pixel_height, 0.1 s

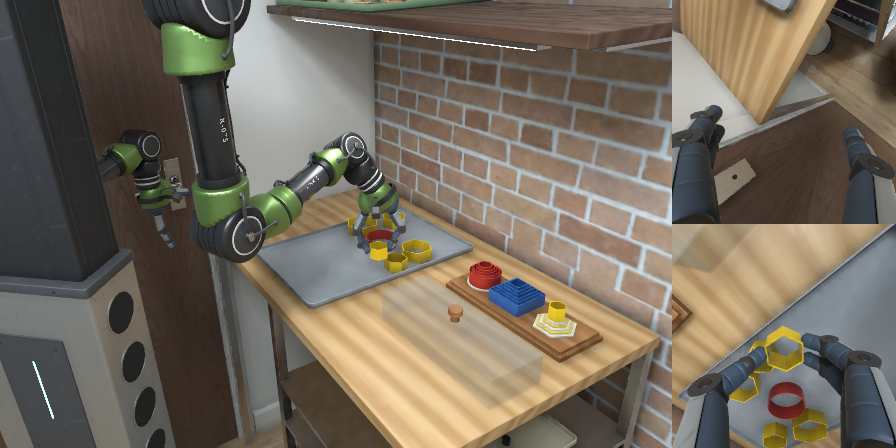R 72 591 1124, 0 100 0, -100 0 4, 36, tips 0 -26 145, 12 27 146, -12 27 146. L -417 582 1289, 38 80 46, -42 60 -68, 126, tips 0 75 145, 12 -74 147, -12 -74 147. Base. Camera 682, -2 43 90, 100 4 0

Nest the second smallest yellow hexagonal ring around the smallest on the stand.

R405246104500509500485t500507498i500494498m500492498 L185219100 B500500500
